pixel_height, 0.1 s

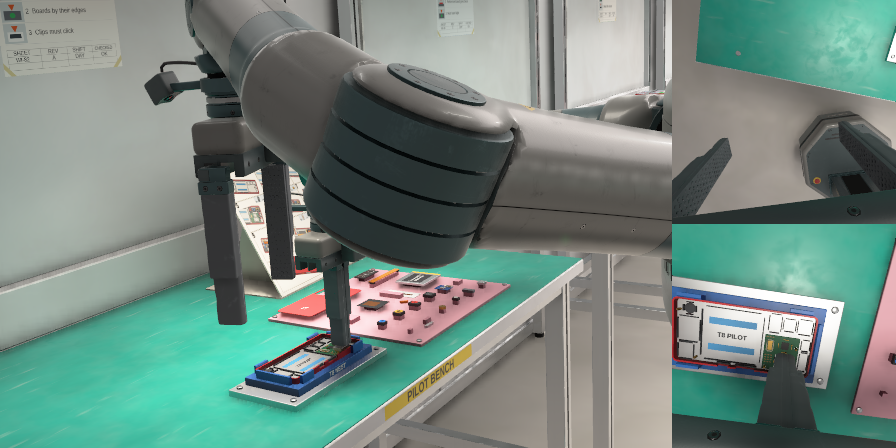R -25 436 1202, 0 100 0, 57 0 82, 0. L -91 229 782, 0 100 0, 27 0 96, 128. Camera 476, -2 22 98, 100 7 0

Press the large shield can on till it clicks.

R340340031500500500501 L258286247500500500500
